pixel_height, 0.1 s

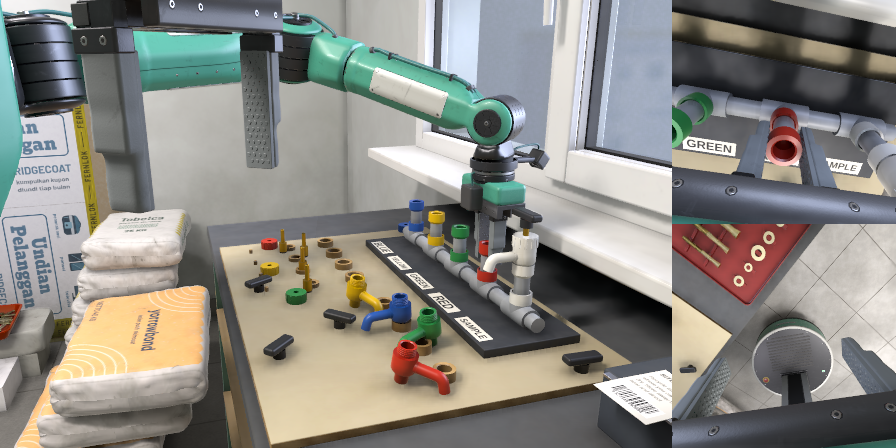R -75 59 326, 0 100 0, -41 0 -91, 110. L 235 304 855, 1 100 0, 27 0 -96, 28. Base. Camera 403, 0 28 96, 100 2 0

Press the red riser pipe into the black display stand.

R211165343500500500500 L488253099500500500511
